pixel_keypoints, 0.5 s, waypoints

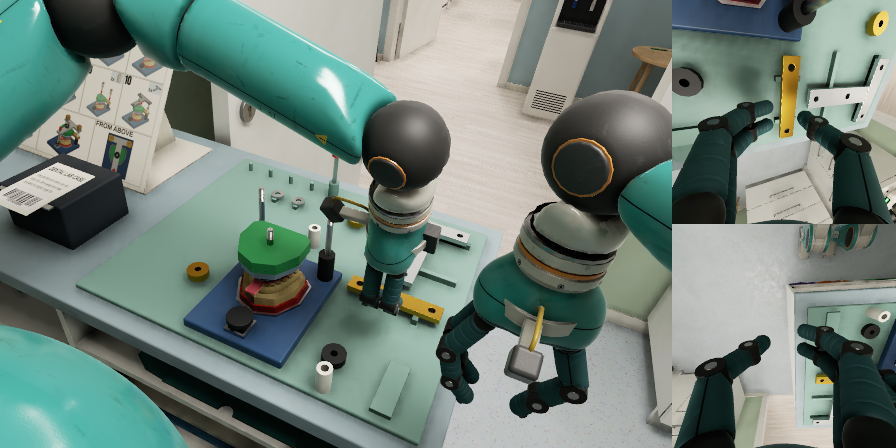R 140 147 418, -9 80 59, -90 -31 29, 29, tips 0 -24 145, 12 23 146, -12 22 146. L 70 70 577, 6 57 82, 42 -76 50, 26, tips 0 24 146, 12 -20 146, -12 -20 147. Base. Camera 467, 8 -80 -60

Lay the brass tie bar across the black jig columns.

R703601500688766498627727502t500500500i500500500m500500500 L561501500564560502548610498t500516501i500512495m500513495 B500500500
